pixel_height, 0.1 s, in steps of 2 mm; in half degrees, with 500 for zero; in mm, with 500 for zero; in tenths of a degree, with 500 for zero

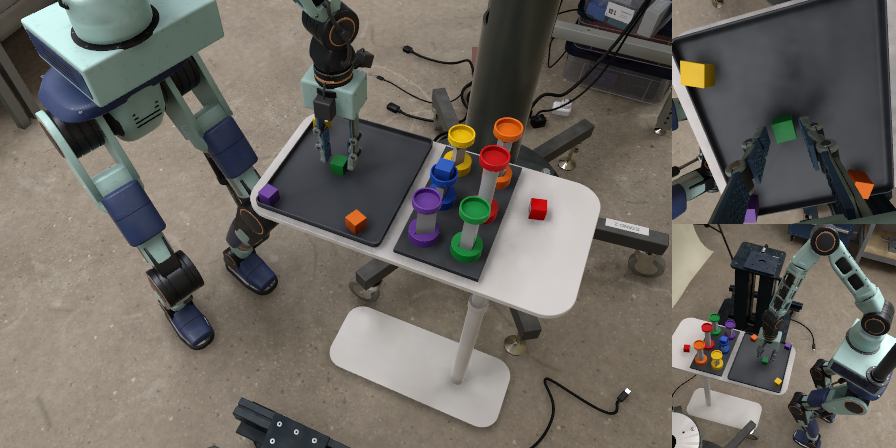R -37 773 762, -1 100 0, 91 0 -41, 42. Base. Camera 1519, -4 79 61, 100 6 0

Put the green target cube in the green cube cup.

R338155371500500500500 B500500500
